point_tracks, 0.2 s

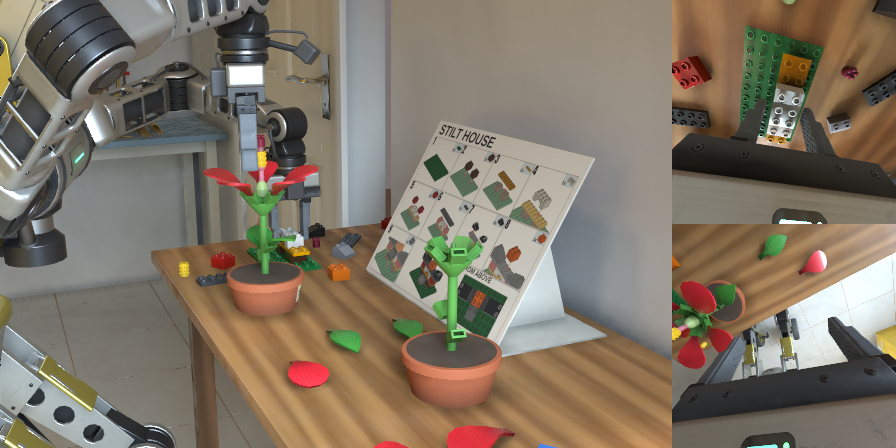R -117 -94 1126, 2 97 26, 13 25 -96, 110. L -87 20 1598, 2 97 26, 93 -11 36, 47. Base. Camera 475, -2 -97 -26
0: (243.2, 61.1, 1.096)
1: (245.8, 144.7, 1.189)
2: (248.6, 161.5, 1.064)
10: (286.9, 171.5, 1.568)
11: (305.5, 231.8, 1.610)
12: (272.0, 235.9, 1.586)
base: (0.000, 0.000, 0.000)

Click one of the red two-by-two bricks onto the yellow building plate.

0: (243.3, 61.2, 1.096)
1: (245.8, 144.8, 1.189)
2: (248.6, 161.6, 1.064)
10: (287.5, 167.7, 1.566)
11: (306.1, 228.2, 1.609)
12: (272.6, 232.2, 1.585)
